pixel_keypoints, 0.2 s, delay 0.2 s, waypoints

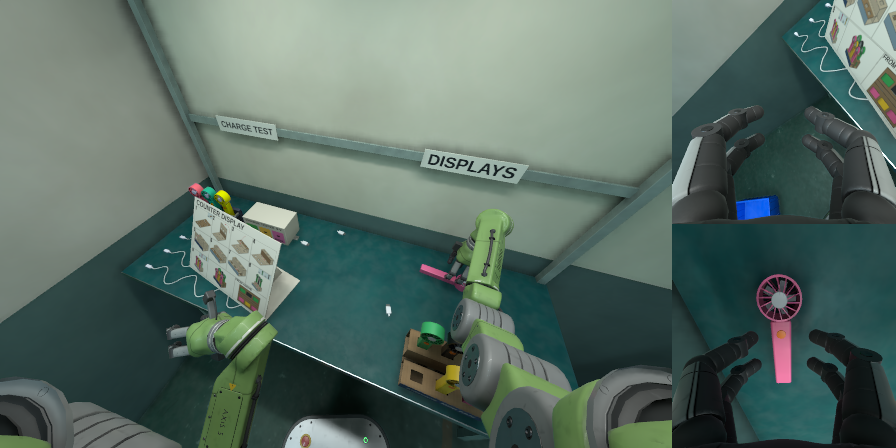R 433 171 824, -8 68 73, -46 62 -63, 56, tips 18 -36 146, 18 36 146, -18 36 147, -18 -36 146. L -344 257 538, -77 22 59, 60 -4 80, 45, tips 18 30 147, 18 -31 147, -18 -31 147, -18 31 147. Base. Camera 771, 0 -71 -70

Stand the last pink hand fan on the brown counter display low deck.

R632541507616557510614584502t500500500i500500500m500500500r500500500 L379663499371650499341667500t500500500i500500500m500500500r500501500 B500500500
